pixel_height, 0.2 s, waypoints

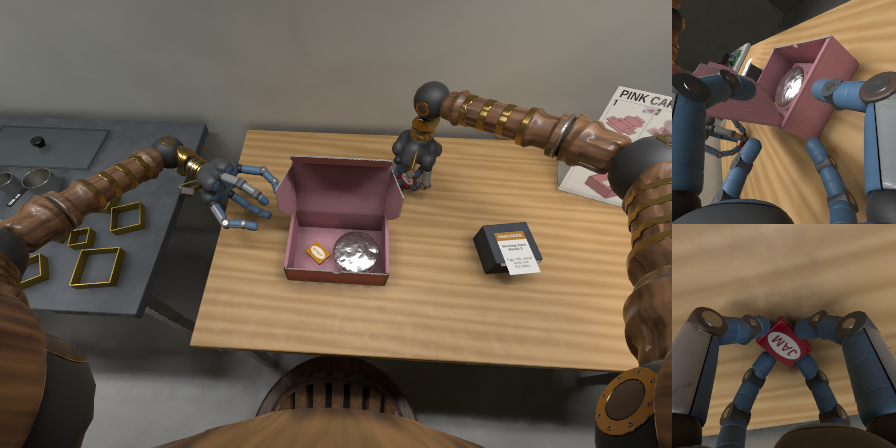R 220 777 618, 0 100 0, -45 0 89, 49, tips 0 -34 179, 29 0 178, 0 35 180, -28 0 177. L -182 683 449, 87 23 -44, -48 15 -86, 88, tips 0 54 179, 54 0 178, 0 -54 179, -53 0 178. Base. Camera 807, 0 86 51, 100 0 0

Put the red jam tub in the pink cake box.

R409169065500500500485t500510496i493500497m500485494r506500497 L263206124500500500499t500501500i500500500m500501500r500500500 B500500500
